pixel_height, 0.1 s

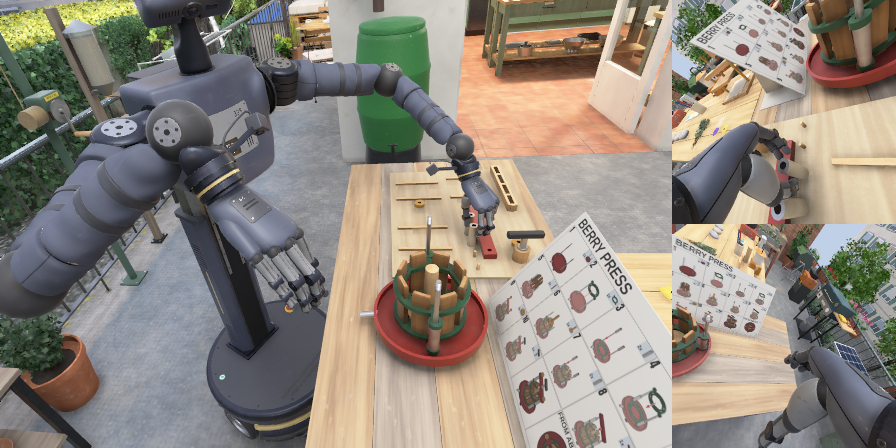R -105 359 376, 0 100 0, 81 0 -58, 96, tips 15 -12 123, 21 106 124, 4 106 125, -13 107 122, -28 104 102. L 315 676 844, 0 100 0, -41 0 91, 36, tips 15 -21 125, 24 -72 125, 6 -72 125, -10 -40 67, -21 -39 59. Base. Camera 745, -6 59 80, 100 10 0

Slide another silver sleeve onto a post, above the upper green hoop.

R284275386t500500500 L473227069500500500499t500497500i500501500m500502500r500500500l500500500 B500500500
